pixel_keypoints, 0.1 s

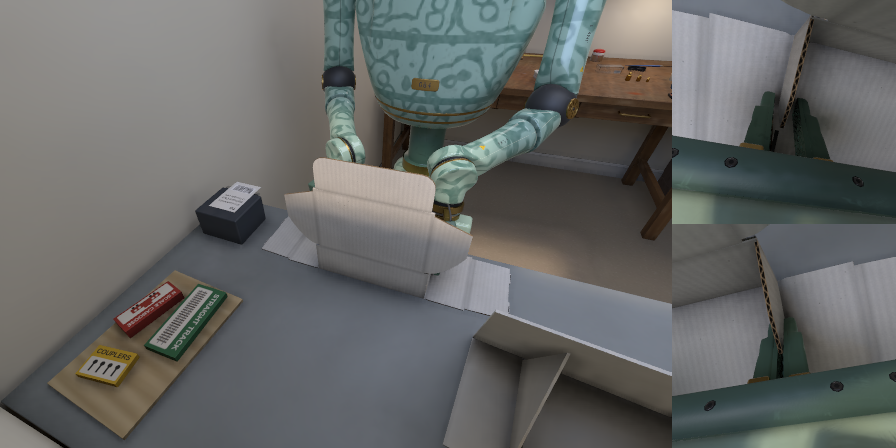R -15 48 784, -17 97 18, -92 -22 33, 2. L 197 88 713, -5 88 47, -92 -23 32, 20. Base. Camera 559, -4 -77 -64

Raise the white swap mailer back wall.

R501455505496533505490530503 L604487500580558504604567498 B500500500
